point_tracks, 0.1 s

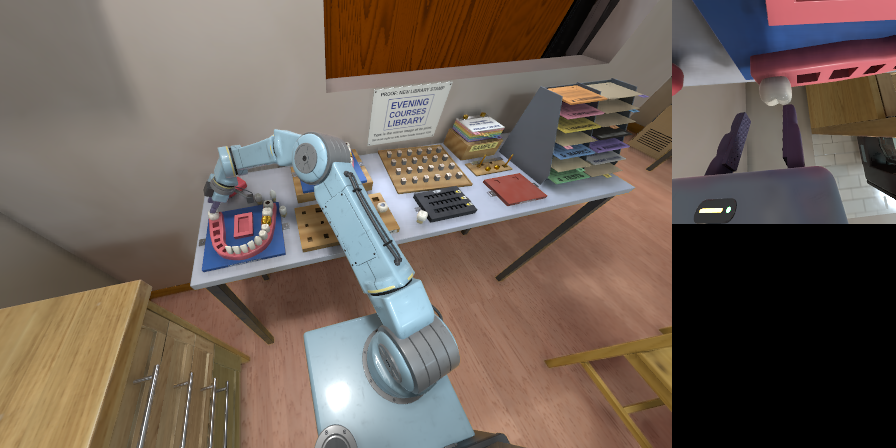R -406 -50 740, -56 68 47, 43 73 -53, 40. Base. Head -14 51. Camera 1534, 0 -63 -78
0: (224.0, 179.8, 0.683)
1: (210.8, 201.6, 0.755)
2: (213.4, 214.2, 0.724)
base: (0.000, 0.000, 0.000)
head: (-0.251, 0.890)

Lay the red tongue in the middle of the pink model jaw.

0: (221.1, 170.7, 0.685)
1: (211.7, 189.1, 0.776)
2: (219.6, 208.3, 0.740)
